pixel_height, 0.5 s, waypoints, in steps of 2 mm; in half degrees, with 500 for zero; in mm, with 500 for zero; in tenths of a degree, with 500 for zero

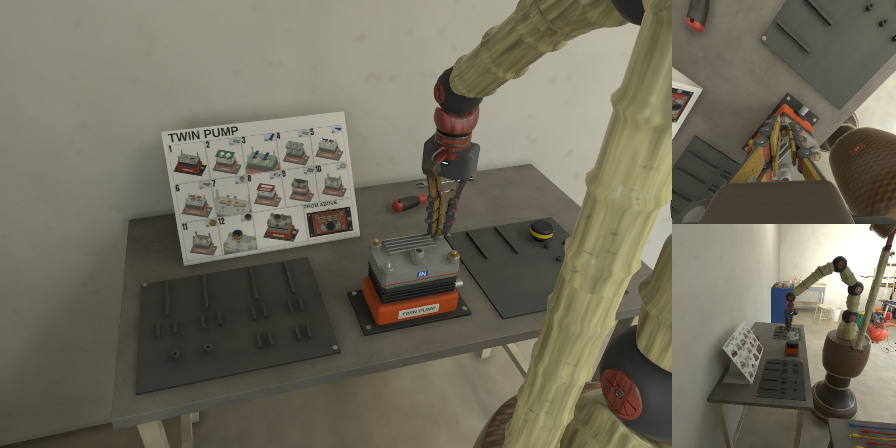R 212 613 852, 1 100 1, 84 0 -55, 12. Base. Camera 1582, 0 59 81, 100 0 0

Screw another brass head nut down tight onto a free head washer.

R441223485500545500494 B500500500
